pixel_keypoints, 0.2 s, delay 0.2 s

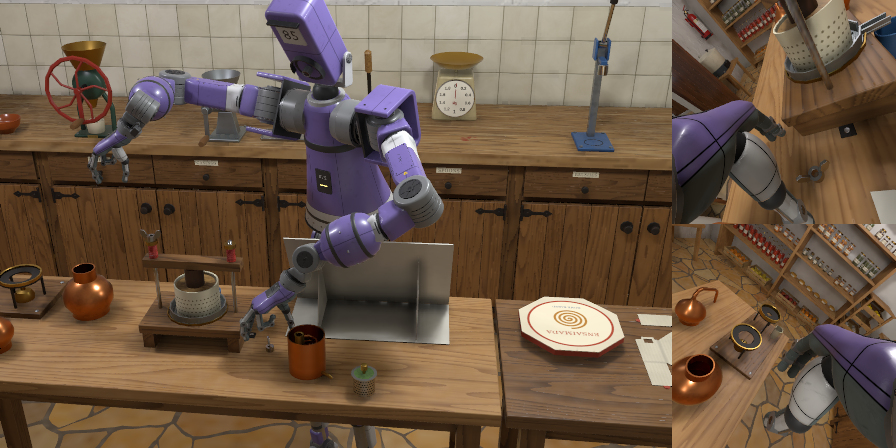R -606 -125 2115, 1 89 45, -100 -1 3, 54, tips 15 12 124, 24 81 126, 6 81 125, -10 40 66. L -164 262 1924, 2 90 43, 97 -12 21, 96, tips 16 11 123, 23 -102 125, 6 -105 126, -10 -40 66. Base. Camera 1959, -2 -90 -43

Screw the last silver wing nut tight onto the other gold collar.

R270368500291430500262430500t500500500i500500500m500500500r500500500 L430597502455655502412664502t498493502i501502500m501503500r500500499 B500500500
